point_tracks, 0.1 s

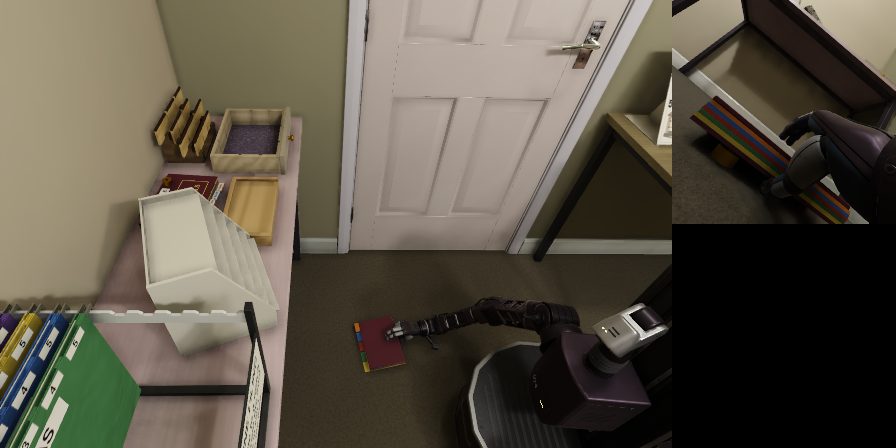R 224 461 1571, -80 52 30, -57 -50 -65, 57, tips 13 4 105, 20 73 105, 5 73 105, -8 34 56, -18 33 50. Base. Camera 1466, 3 -71 -70
0: (417.1, 325.3, 1.534)
1: (395.6, 341.4, 1.596)
2: (386.4, 335.4, 1.546)
3: (0.013, 0.004, 0.105)
4: (0.020, 0.073, 0.105)
5: (0.005, 0.073, 0.105)
6: (-0.008, 0.034, 0.056)
7: (-0.018, 0.033, 0.050)
base: (0.000, 0.000, 0.000)

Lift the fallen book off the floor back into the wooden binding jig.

0: (416.1, 325.5, 1.535)
1: (394.5, 341.4, 1.596)
2: (385.5, 335.5, 1.547)
3: (0.013, 0.005, 0.105)
